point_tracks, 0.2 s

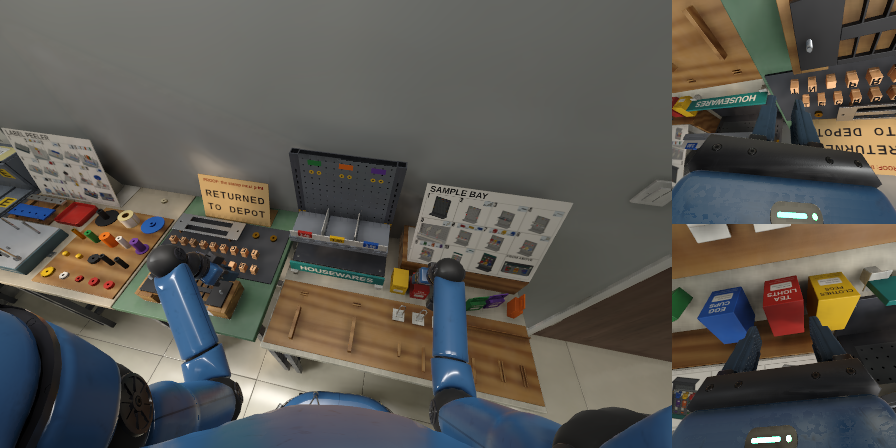R 313 199 898, 5 32 95, -99 -12 9, 68. L -324 151 786, 26 31 92, -80 -46 38, 24. Base. Camera 925, 0 -62 -78
0: (435.6, 275.8, 0.784)
1: (437.5, 282.0, 0.893)
2: (411.8, 278.4, 0.902)
10: (199.9, 266.6, 0.676)
11: (224.3, 268.7, 0.795)
12: (233.6, 276.4, 0.778)
base: (0.000, 0.000, 0.000)

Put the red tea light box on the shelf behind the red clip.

0: (432.8, 280.8, 0.802)
1: (435.2, 286.4, 0.911)
2: (410.0, 282.6, 0.920)
